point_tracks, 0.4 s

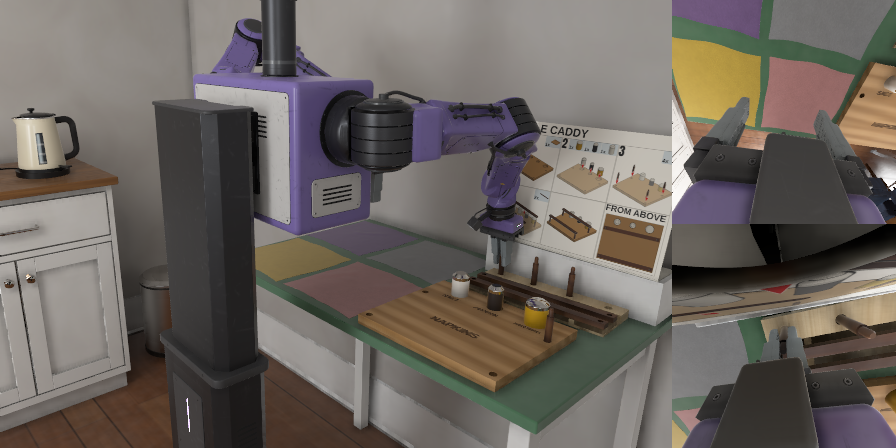R 420 88 1447, 14 90 42, 66 23 -71, 13. L 64 -79 1470, -1 96 29, 65 23 -72, 94. Base. Camera 567, 1 -96 -29
0: (500.2, 215.1, 1.397)
1: (495.6, 256.2, 1.458)
2: (506.8, 259.7, 1.435)
10: (361.1, 145.9, 1.435)
11: (375.7, 196.7, 1.429)
12: (345.3, 188.3, 1.511)
base: (0.000, 0.000, 0.000)

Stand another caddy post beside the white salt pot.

0: (500.3, 213.0, 1.395)
1: (497.9, 254.8, 1.453)
2: (504.9, 257.0, 1.438)
10: (361.1, 145.9, 1.435)
11: (375.8, 196.7, 1.429)
12: (345.3, 188.3, 1.511)
